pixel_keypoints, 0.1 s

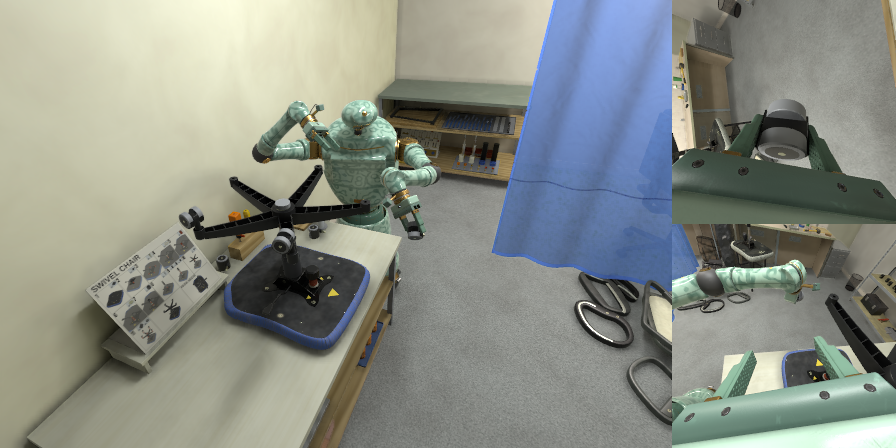R -17 -304 1452, 66 74 -15, -42 21 -88, 81. L 287 29 1303, 39 92 -10, -41 27 87, 57. Base. Camera 1745, -5 -82 -57

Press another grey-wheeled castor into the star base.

R475353500500384500489385500 L564443477566495469580487478 B500500500
